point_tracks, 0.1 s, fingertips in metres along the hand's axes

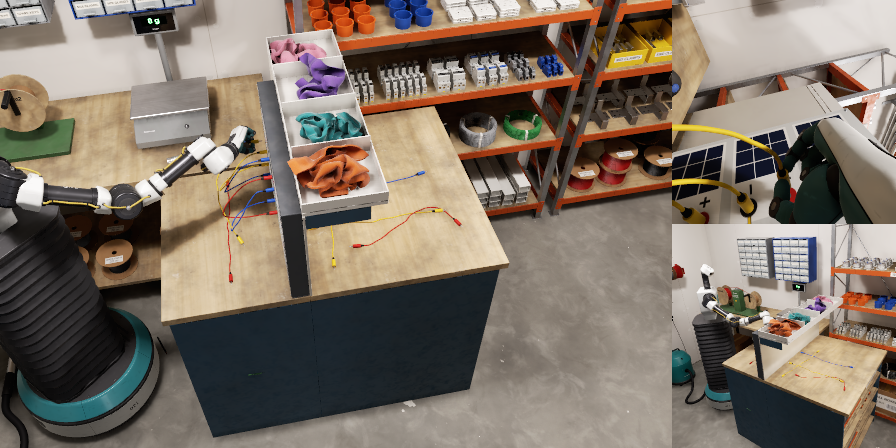R -286 -290 2267, 66 4 75, -18 -96 21, 3, tips 17 34 107, 18 57 108, 7 46 62, -10 44 56, -22 42 51. Base. Camera 1691, -3 -68 -73
0: (227.2, 135.7, 2.177)
1: (254.5, 143.7, 2.265)
2: (253.5, 137.7, 2.270)
3 thumb: (0.017, 0.034, 0.107)
4 index: (0.018, 0.057, 0.108)
5 middle: (0.007, 0.046, 0.062)
6 ring: (-0.010, 0.044, 0.056)
7 little: (-0.022, 0.042, 0.051)
base: (0.000, 0.000, 0.000)

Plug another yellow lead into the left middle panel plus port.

0: (230.0, 135.6, 2.178)
1: (257.3, 143.0, 2.265)
2: (256.3, 137.7, 2.269)
3 thumb: (0.019, 0.046, 0.100)
4 index: (0.021, 0.044, 0.099)
6 ring: (-0.011, 0.044, 0.055)
7 little: (-0.021, 0.042, 0.051)
